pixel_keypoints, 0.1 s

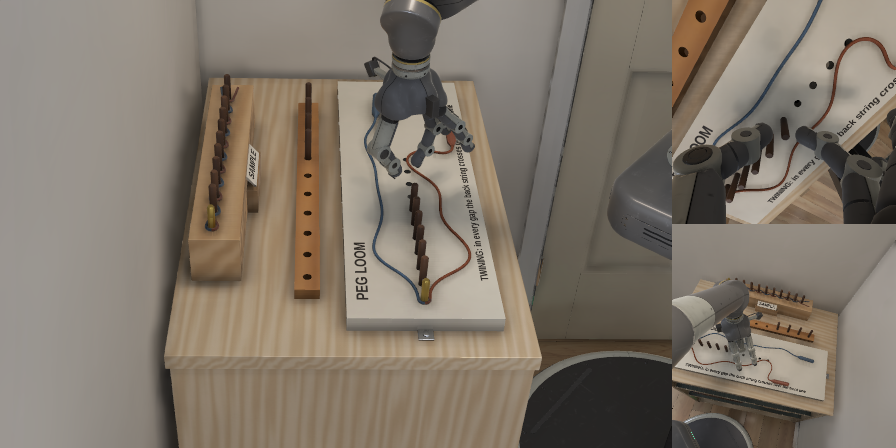R 118 -106 1658, 1 77 64, 81 -38 45, 24, tips 0 -25 175, 30 112 167, 0 23 177, -30 110 168. Base. Camera 1862, 2 -78 -62

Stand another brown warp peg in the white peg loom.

R549297516536395515558381516t500498501i500511492m500501500r500512491
